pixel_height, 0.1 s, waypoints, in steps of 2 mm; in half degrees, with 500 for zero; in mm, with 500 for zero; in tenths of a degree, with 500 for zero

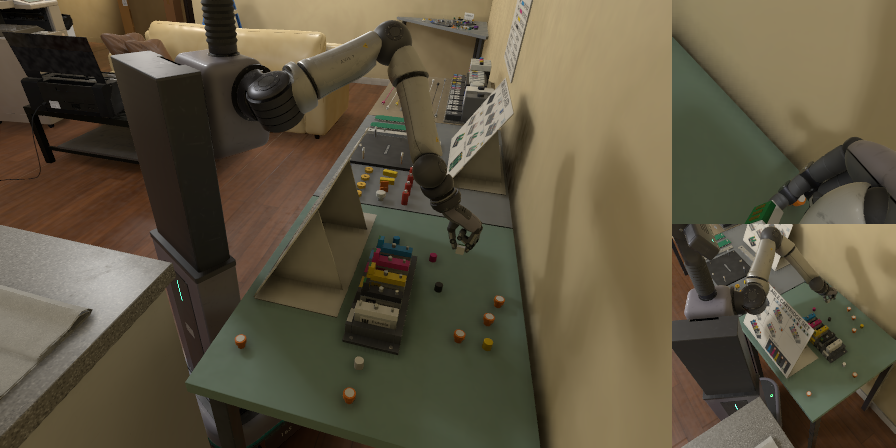R 296 554 741, -1 100 0, 93 1 -37, 6, tips 13 27 104, 13 52 105, 5 38 53, -8 36 47. Base. Camera 1465, 1 56 83, 100 -2 0

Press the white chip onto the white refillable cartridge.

R458251458501471500494t501514496i502486495m500500500r500500500 B500500500
